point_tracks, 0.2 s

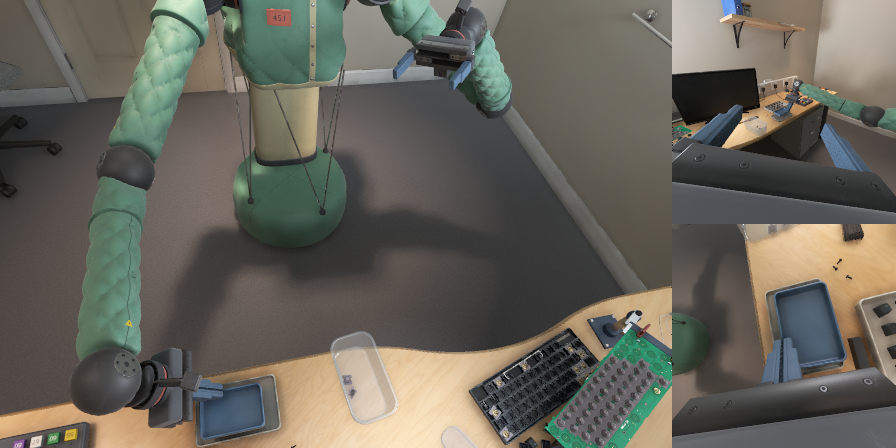R -220 302 717, 49 40 78, 21 81 -55, 2. L 177 -293 792, -55 69 -47, -82 -34 46, 110. Camera 822, 8 -59 -81
0: (157.9, 384.9, 0.624)
1: (213.0, 384.3, 0.723)
2: (213.5, 397.0, 0.711)
10: (448.5, 46.7, 0.849)
11: (394.6, 70.6, 0.822)
12: (455.1, 81.7, 0.763)

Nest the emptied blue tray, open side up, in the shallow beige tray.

0: (158.5, 384.6, 0.627)
1: (212.9, 385.2, 0.726)
2: (213.4, 396.6, 0.714)
10: (448.5, 46.9, 0.849)
11: (394.7, 70.8, 0.822)
12: (455.1, 81.8, 0.763)
